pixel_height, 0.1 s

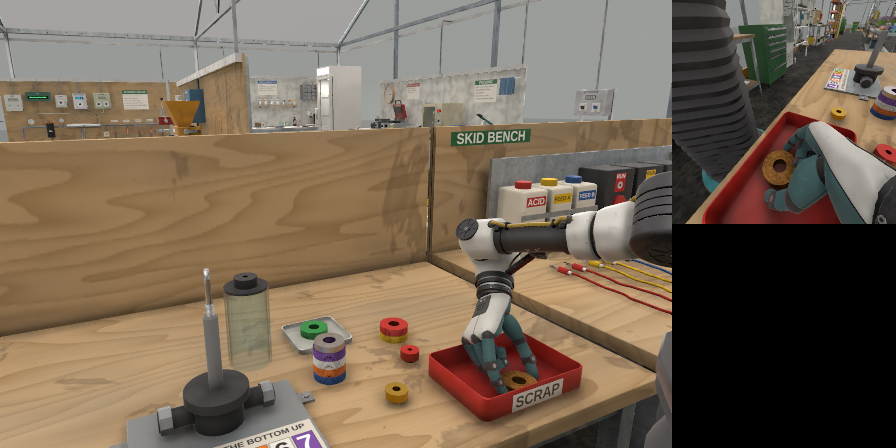R 277 415 639, 35 80 -49, -82 0 -58, 42, tips 15 8 124, 15 85 125, 6 43 73, -10 40 65, -21 39 58. Base. Camera 413, 0 24 97, 100 1 0

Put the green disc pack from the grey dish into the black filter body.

R516377000500500500501t500500500i500500500m500500500r500500501l500500501 B500500500
